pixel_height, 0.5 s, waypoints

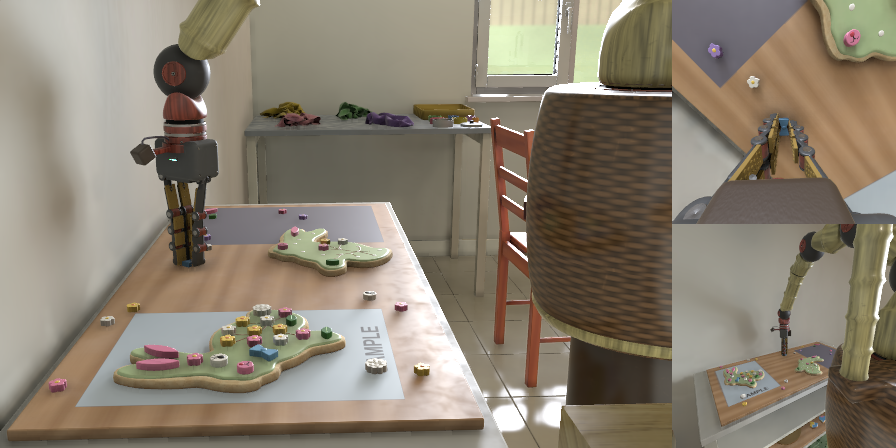R -230 319 1056, -1 100 0, 81 1 -59, 15. Base. Camera 353, 0 25 97, 100 1 0

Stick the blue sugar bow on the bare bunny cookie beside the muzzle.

R190242047500500500495 B500500500
